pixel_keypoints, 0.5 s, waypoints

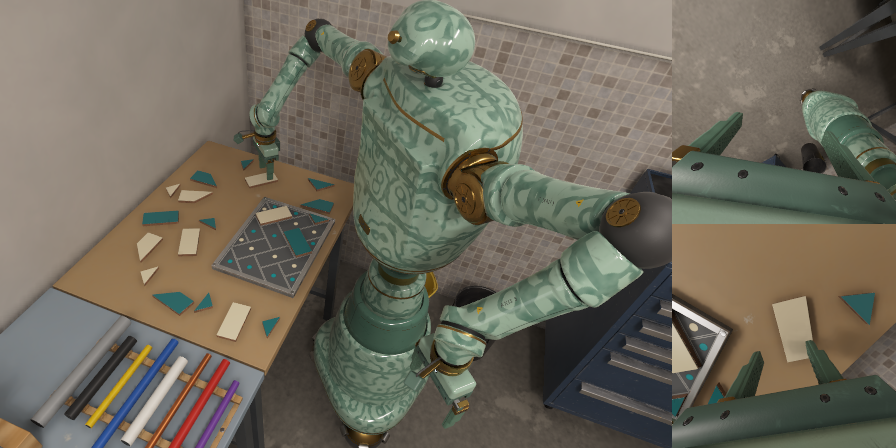R -234 -180 1530, -9 72 69, -45 -65 62, 59. L 182 318 864, -9 72 69, -38 -67 64, 110. Base. Camera 1808, 8 -72 -69

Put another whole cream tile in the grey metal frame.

R428373516433427516425407515 L610700500 B500500500
